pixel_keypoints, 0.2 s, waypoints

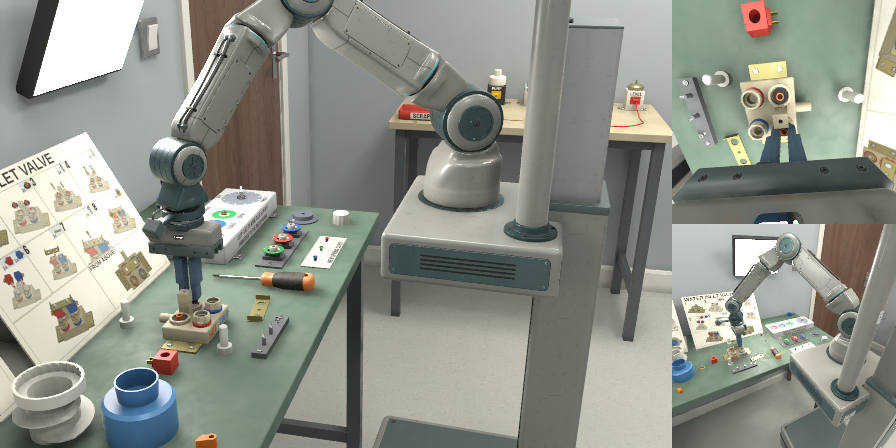R -243 112 1215, 1 93 36, -97 -8 23, 10. Base. Camera 603, 0 -93 -36

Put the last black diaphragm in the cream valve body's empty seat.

R349505502361605503349603501 B500500500
